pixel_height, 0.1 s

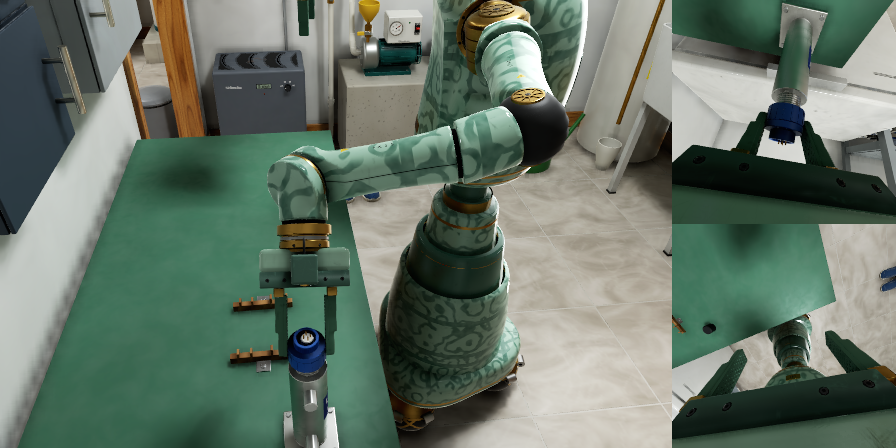R -62 353 1192, 0 100 0, 7 0 100, 110. L -35 526 435, 3 74 -67, 100 1 5, 47. Base. Camera 732, 0 61 79, 100 0 0

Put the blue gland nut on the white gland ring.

R306020379 L307346205500500500490 B500500500
